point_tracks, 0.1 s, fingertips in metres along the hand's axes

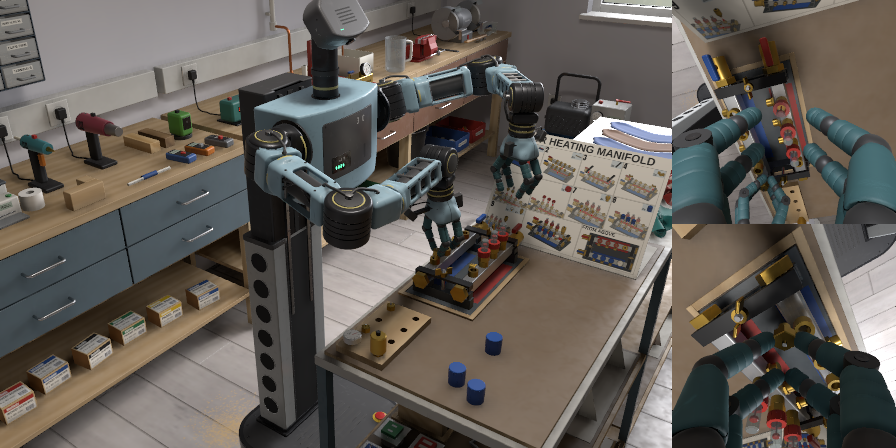R 253 52 1556, 14 86 50, -40 -41 82, 14, tips 19 -14 131, 19 16 131, -19 9 129, -19 -7 128. L 427 -87 1587, 2 89 46, 62 35 -70, 37, tips 19 27 131, 19 -27 131, -19 -26 131, -19 27 131. Base. Camera 889, -2 -89 -46
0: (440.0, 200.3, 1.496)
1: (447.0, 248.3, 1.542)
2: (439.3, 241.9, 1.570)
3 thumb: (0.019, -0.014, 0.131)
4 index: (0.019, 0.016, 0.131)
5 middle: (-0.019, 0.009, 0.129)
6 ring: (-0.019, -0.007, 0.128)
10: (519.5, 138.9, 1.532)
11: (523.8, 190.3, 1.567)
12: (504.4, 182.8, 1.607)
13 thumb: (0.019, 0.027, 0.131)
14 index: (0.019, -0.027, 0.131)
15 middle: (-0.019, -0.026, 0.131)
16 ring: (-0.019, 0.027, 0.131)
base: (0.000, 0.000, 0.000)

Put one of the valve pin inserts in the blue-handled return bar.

0: (448.6, 189.9, 1.551)
1: (454.0, 235.1, 1.603)
2: (449.5, 231.6, 1.619)
3 thumb: (0.019, -0.010, 0.129)
4 index: (0.019, 0.007, 0.128)
5 middle: (-0.019, 0.008, 0.129)
6 ring: (-0.019, -0.007, 0.129)
10: (519.6, 139.0, 1.532)
11: (523.9, 190.3, 1.567)
12: (504.4, 182.8, 1.608)
16 ring: (-0.019, 0.026, 0.131)
